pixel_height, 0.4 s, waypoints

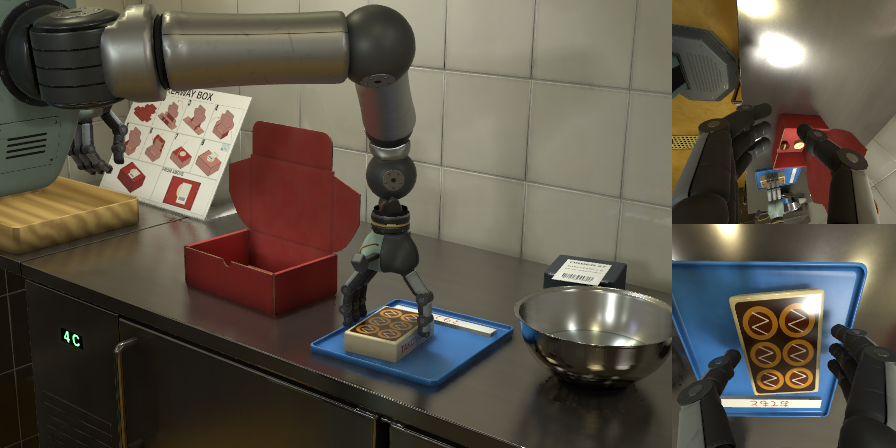R 85 587 1491, 0 100 0, -86 0 51, 104, tips 0 -61 145, 23 61 147, 0 61 147, -23 61 147. L -418 408 1825, 28 96 4, 57 -20 80, 29, tips 0 24 145, 23 -22 147, 0 -23 146, -23 -23 146. Base. Camera 632, 0 28 96, 100 0 0

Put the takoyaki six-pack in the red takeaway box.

R388329027500500500492t500501500i500498500m500497500r500498500 L107160224500500500501t500500500i500500500m500500500r500500500 B500500500
